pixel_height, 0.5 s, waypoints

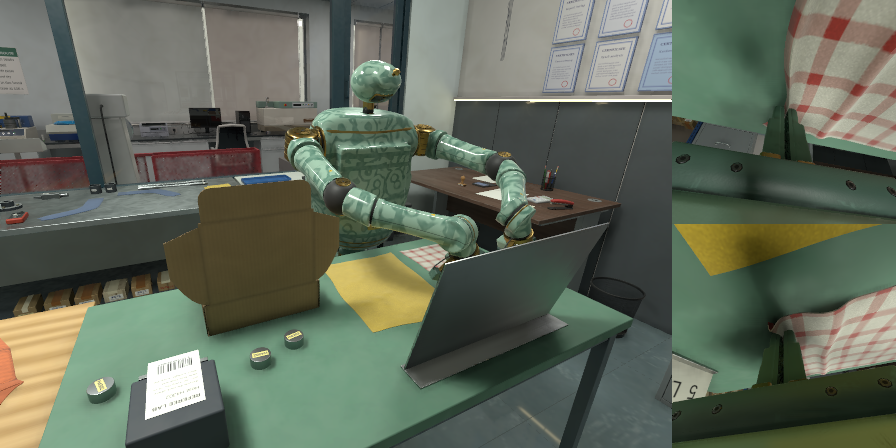R 376 459 771, 47 84 25, -45 -1 89, 2. L 537 459 852, 38 91 18, -45 1 89, 2. Base. Camera 475, 0 34 94, 100 -1 0

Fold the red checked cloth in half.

R464258079500500500500 L510247077500500500498 B500500500
